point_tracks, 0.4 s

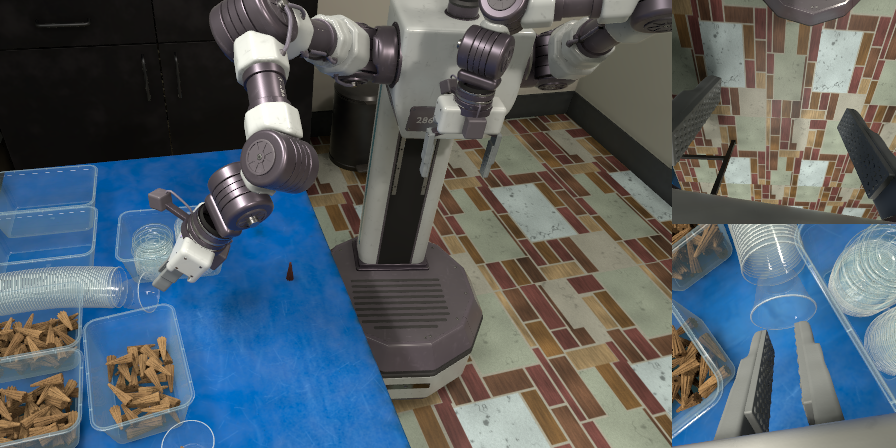R -272 88 877, -64 55 54, 7 -65 76, 19. L 220 -102 1041, -8 75 65, 99 0 12, 104. Camera 723, 8 -75 -65
0: (199.3, 237.9, 0.813)
1: (156.0, 288.8, 0.862)
2: (163.8, 270.4, 0.892)
10: (469.0, 110.6, 0.962)
11: (486.3, 168.2, 1.048)
12: (421.3, 167.7, 1.033)

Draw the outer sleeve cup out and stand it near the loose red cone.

0: (194.0, 243.4, 0.822)
1: (151.3, 293.7, 0.870)
2: (159.0, 275.4, 0.900)
10: (469.0, 110.5, 0.962)
11: (486.2, 168.2, 1.048)
12: (421.2, 167.6, 1.033)
